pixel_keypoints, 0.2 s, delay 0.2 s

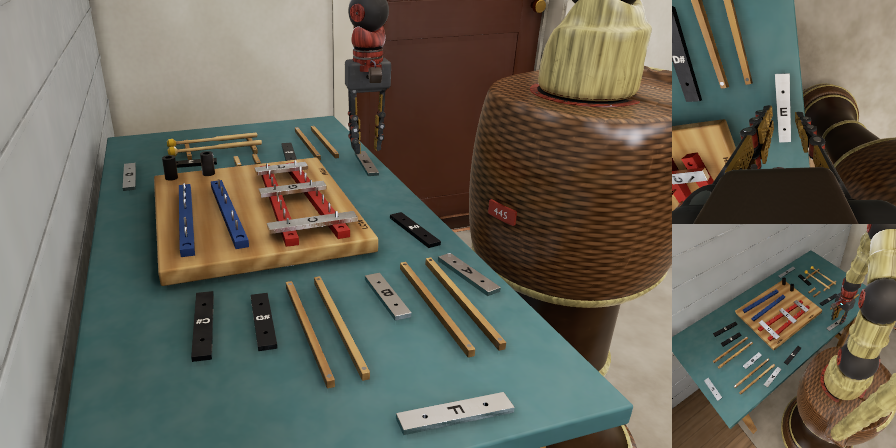R 69 -185 1308, 1 89 45, 98 -9 16, 36. Base. Camera 488, -1 -89 -46

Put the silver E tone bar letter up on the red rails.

R529317511516396511541393511 B500500500
